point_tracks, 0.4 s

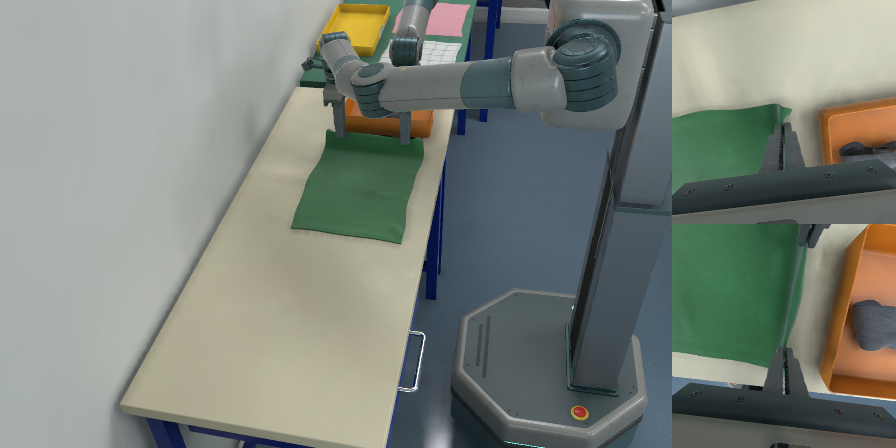R 189 -233 1882, 6 76 65, 25 -64 73, 4. L 13 -258 1932, 6 76 65, 25 -64 73, 4. Base. Camera 1949, -6 -76 -64
0: (404.6, 99.1, 1.805)
1: (403.5, 140.1, 1.873)
2: (405.1, 135.2, 1.891)
10: (337.2, 93.3, 1.854)
11: (340.8, 128.6, 1.940)
12: (338.6, 133.4, 1.923)
base: (0.000, 0.000, 0.000)

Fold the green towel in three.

0: (397.5, 101.2, 1.708)
1: (397.0, 143.8, 1.779)
2: (398.4, 139.5, 1.793)
10: (326.4, 94.6, 1.756)
11: (330.7, 132.3, 1.840)
12: (328.8, 136.4, 1.826)
